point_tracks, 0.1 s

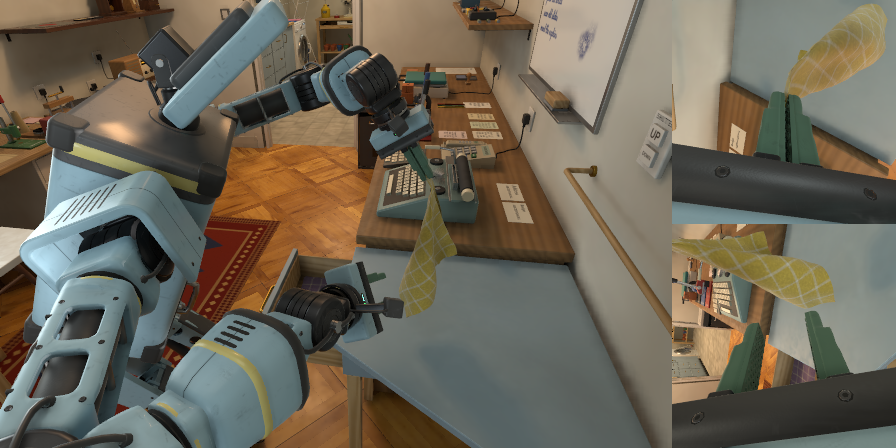R 80 116 675, 55 -3 84, 28 95 -15, 36. L 178 -102 772, 55 75 37, -81 38 45, 2. Base. Camera 1459, -4 -84 -55
0: (344.5, 303.5, 0.575)
1: (376.1, 273.9, 0.679)
2: (385.7, 305.3, 0.671)
10: (394.5, 120.8, 0.728)
11: (419.3, 174.2, 0.776)
12: (429.3, 169.4, 0.767)
base: (0.000, 0.000, 0.000)

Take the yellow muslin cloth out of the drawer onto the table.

0: (342.1, 310.7, 0.587)
1: (373.4, 278.9, 0.691)
2: (386.1, 308.9, 0.680)
10: (394.5, 120.8, 0.728)
11: (419.7, 173.9, 0.776)
12: (428.9, 169.6, 0.767)
